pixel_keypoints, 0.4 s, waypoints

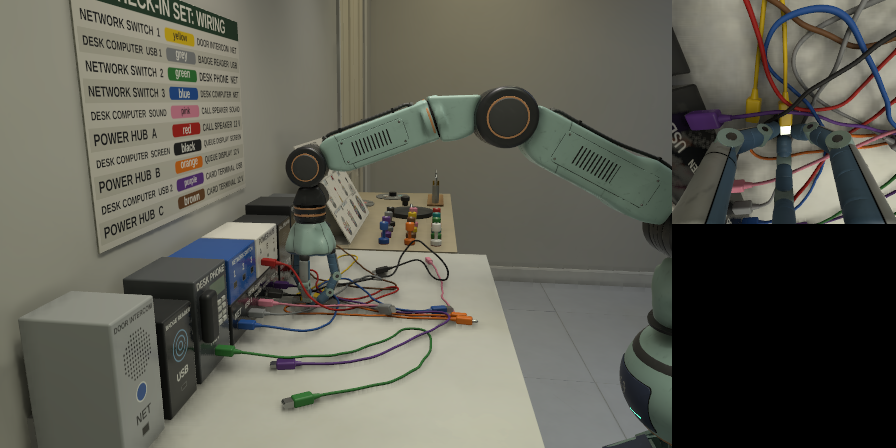R -45 139 1033, 2 98 21, 70 14 -70, 10, tips 0 -14 146, 11 11 146, -9 5 147. Base. Camera 381, -1 -98 -22

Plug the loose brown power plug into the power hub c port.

R474516499471604497479609501t500502499i501495499m508495497 B500500500
